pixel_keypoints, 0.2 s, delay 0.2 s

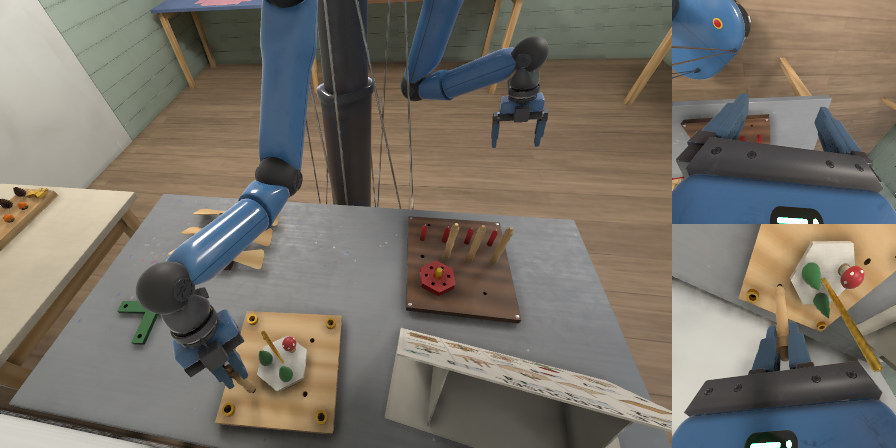R -185 273 567, 27 81 52, 81 -48 33, 17. L 501 -232 872, 22 73 65, 92 6 -38, 94. Base. Camera 721, -8 -65 -76

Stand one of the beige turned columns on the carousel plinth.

R369666516396731521405720511 B500500500
